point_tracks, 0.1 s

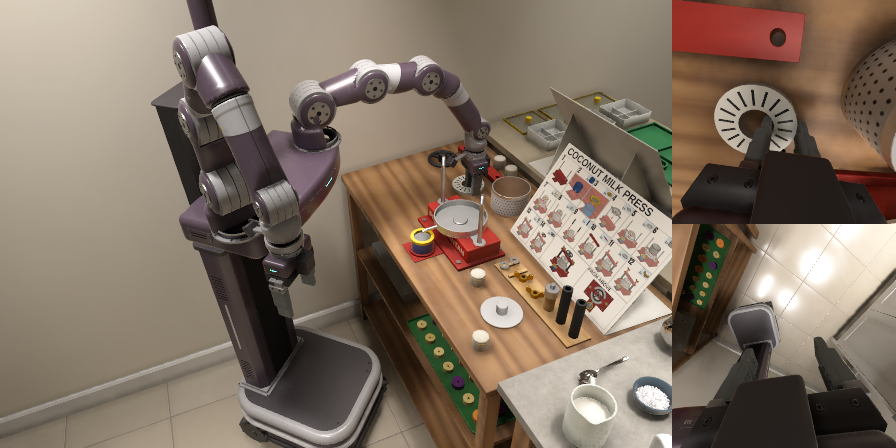R -75 137 1038, 11 77 62, -45 60 -66, 78. L 448 -118 1753, 11 77 63, 23 59 -77, 32. Base. Camera 1831, -11 -77 -63
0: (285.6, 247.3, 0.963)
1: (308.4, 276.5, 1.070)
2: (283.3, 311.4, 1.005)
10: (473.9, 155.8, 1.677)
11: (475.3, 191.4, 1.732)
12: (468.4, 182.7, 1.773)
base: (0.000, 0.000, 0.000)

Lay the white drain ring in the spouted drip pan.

0: (285.5, 247.2, 0.963)
1: (308.3, 276.4, 1.070)
2: (283.2, 311.4, 1.005)
10: (474.0, 154.2, 1.674)
11: (474.7, 189.0, 1.732)
12: (469.1, 182.0, 1.765)
